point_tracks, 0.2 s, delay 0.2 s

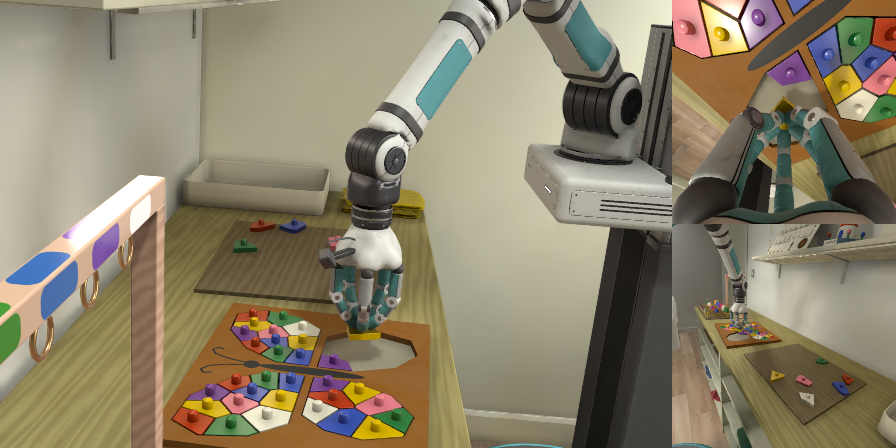R 41 143 1205, -7 96 28, 6 -28 96, 9, tips 0 -12 147, 12 -4 146, 8 10 146, -7 10 146, -11 -4 147. Base. Camera 1313, 7 -96 -28
0: (368.4, 242.1, 1.170)
1: (361.9, 321.3, 1.191)
2: (362.4, 313.8, 1.218)
3: (0.000, -0.012, 0.147)
4: (0.012, -0.004, 0.146)
5: (0.008, 0.010, 0.146)
6: (-0.007, 0.010, 0.146)
7: (-0.011, -0.004, 0.147)
base: (0.000, 0.000, 0.000)

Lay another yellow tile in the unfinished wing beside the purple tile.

0: (372.1, 265.4, 1.152)
1: (365.8, 344.5, 1.176)
2: (365.3, 338.8, 1.195)
3: (0.000, -0.001, 0.140)
4: (-0.002, 0.000, 0.137)
5: (-0.002, -0.003, 0.136)
6: (0.002, -0.003, 0.136)
7: (0.004, 0.002, 0.137)
